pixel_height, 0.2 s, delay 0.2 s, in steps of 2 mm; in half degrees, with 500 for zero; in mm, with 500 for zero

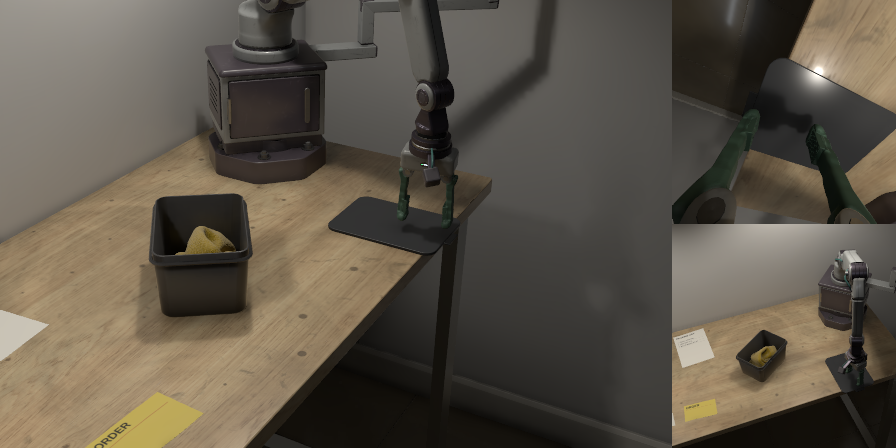R 163 685 1346, 0 100 6, -95 -2 32, 60. Camera 1585, 1 47 89, 100 -2 0

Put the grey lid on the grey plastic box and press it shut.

R438216450498568502500
